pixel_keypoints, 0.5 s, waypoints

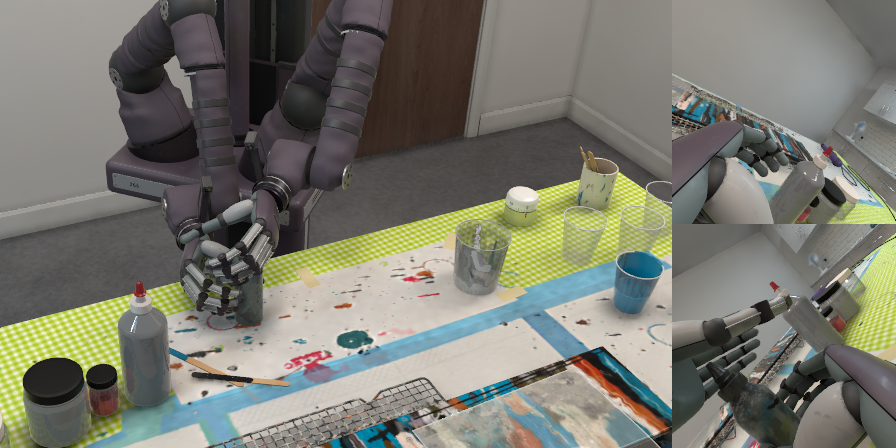R -146 102 1484, 82 45 -36, -54 41 -73, 39, tips 15 14 140, 21 68 141, 4 68 141, -12 66 135, -27 63 121. L -204 41 1398, -82 49 -29, -51 -40 76, 85, tips 15 7 140, 21 -92 140, 4 -93 140, -12 -95 136, -28 -93 121. Camera 977, 5 -83 -55

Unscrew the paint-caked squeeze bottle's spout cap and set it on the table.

R351544502416586498399606506t502544486i499472489m501484494r500496499l500500500 L443446477376494502381525515t500482499i499517500m500515500r500516500l500512500
